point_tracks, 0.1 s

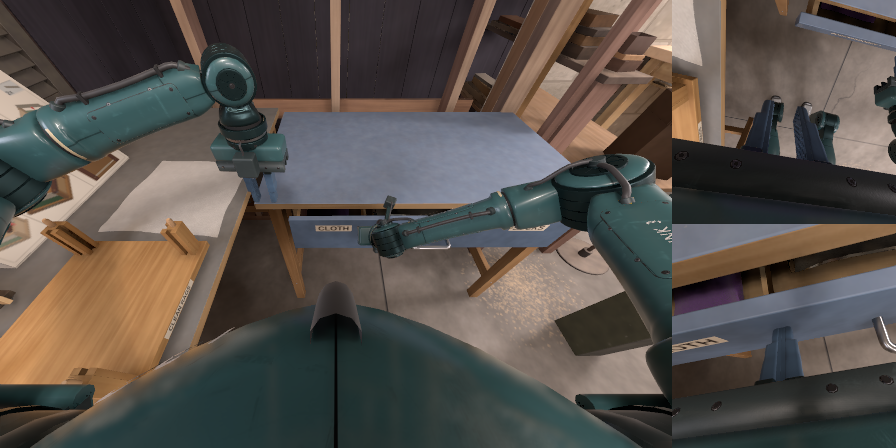R 114 25 673, 1 -4 100, 100 -2 -1, 0. L -143 -58 452, -1 65 76, 100 2 0, 24. Base. Head 0 50. Camera 1241, 0 -64 -77
0: (380.5, 234.9, 0.553)
1: (369.5, 231.2, 0.673)
2: (376.2, 231.1, 0.673)
10: (247.1, 138.6, 0.360)
11: (274.9, 194.3, 0.452)
12: (253.3, 193.9, 0.452)
base: (0.000, 0.000, 0.000)
head: (0.000, 0.873)

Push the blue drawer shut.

0: (379.3, 227.1, 0.567)
1: (368.7, 223.2, 0.687)
2: (375.4, 223.1, 0.687)
10: (247.3, 138.9, 0.361)
11: (275.1, 194.5, 0.452)
12: (253.4, 194.1, 0.452)
